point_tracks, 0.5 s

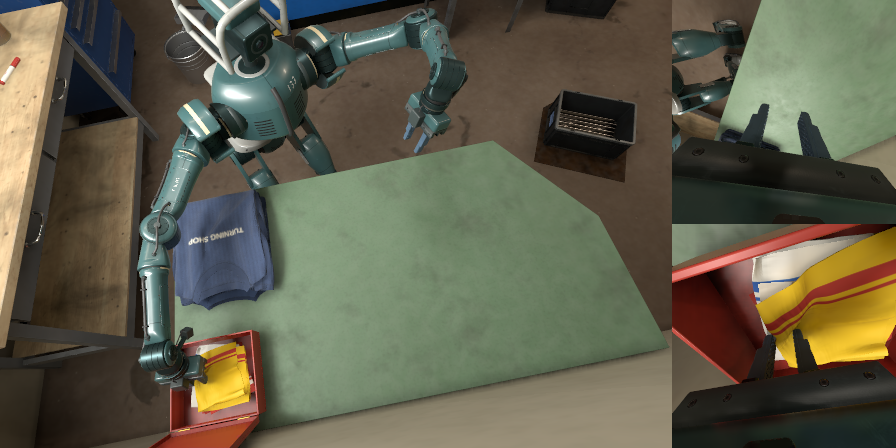R -381 431 947, 12 62 77, 98 -18 0, 25. L 208 -221 920, -16 49 85, 49 79 -37, 40. Base. Camera 1843, -8 -38 -92
0: (176.2, 366.3, 0.854)
1: (188.9, 380.8, 0.947)
2: (204.8, 377.9, 0.947)
10: (430.4, 105.4, 0.818)
11: (419.0, 148.6, 0.909)
12: (406.2, 132.8, 0.931)
base: (0.000, 0.000, 0.000)

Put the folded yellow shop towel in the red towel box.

0: (169.7, 366.4, 0.836)
1: (183.4, 381.0, 0.929)
2: (199.3, 378.1, 0.929)
10: (430.4, 105.5, 0.818)
11: (419.0, 148.6, 0.909)
12: (406.2, 132.8, 0.931)
